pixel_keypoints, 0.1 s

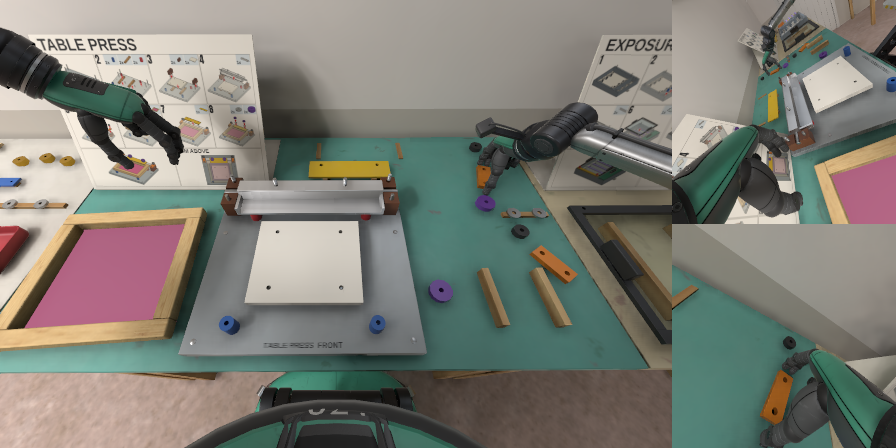R 367 -120 603, 0 57 82, 28 -79 55, 90, tips 15 -6 124, 23 99 125, 7 99 125, -10 40 66, -21 39 60. L -322 -114 426, 0 58 81, -97 21 -15, 59, tips 15 -10 125, 24 -84 126, 6 -84 125, -10 -40 66, -21 -39 60. Base. Head 0 46. Camera 440, 0 -57 -82

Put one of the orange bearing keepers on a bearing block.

R676362503649451500646403506t500500500i500500500m500500500r500500500l500500500 L260294500288406499340395501t500499500i500500500m500500500r500500500l500500500 B500500500
